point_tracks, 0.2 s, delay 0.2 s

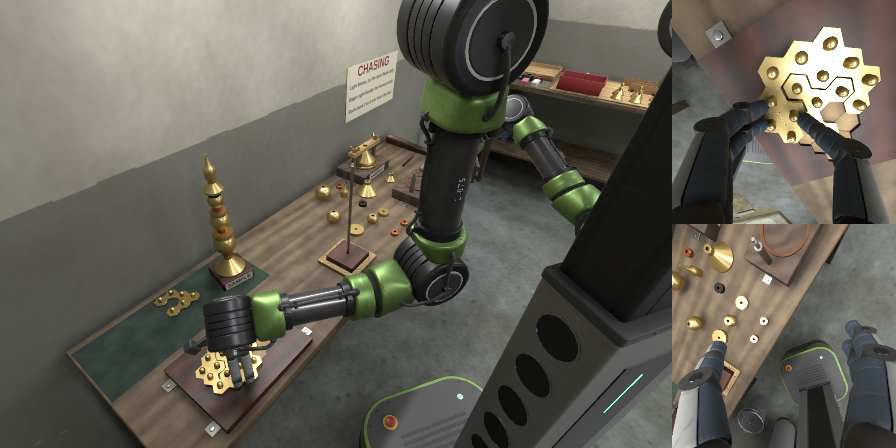R 328 -152 1058, -18 57 80, 98 15 11, 126, tips 0 -75 146, 12 74 147, -12 74 147. L -194 290 740, -2 80 60, -38 -56 73, 31, tips 0 23 146, 12 -25 148, -12 -25 148. Base. Camera 736, 2 -79 -61
0: (466.8, 139.7, 0.962)
1: (423.6, 166.7, 1.050)
2: (471.1, 174.8, 1.067)
3: (0.000, -0.075, 0.146)
4: (0.012, 0.074, 0.147)
5: (-0.012, 0.074, 0.147)
10: (231.0, 328.6, 0.668)
11: (237.6, 355.1, 0.759)
12: (242.4, 376.5, 0.721)
13: (0.000, 0.023, 0.146)
14: (0.012, -0.025, 0.148)
15: (-0.012, -0.025, 0.148)
base: (0.000, 0.000, 0.000)

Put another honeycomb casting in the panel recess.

0: (466.8, 139.7, 0.962)
1: (423.6, 166.7, 1.050)
2: (471.0, 174.9, 1.067)
10: (235.2, 329.4, 0.674)
11: (239.5, 359.2, 0.758)
12: (242.9, 374.3, 0.731)
13: (0.000, 0.006, 0.140)
14: (0.012, -0.012, 0.144)
15: (-0.012, -0.012, 0.144)
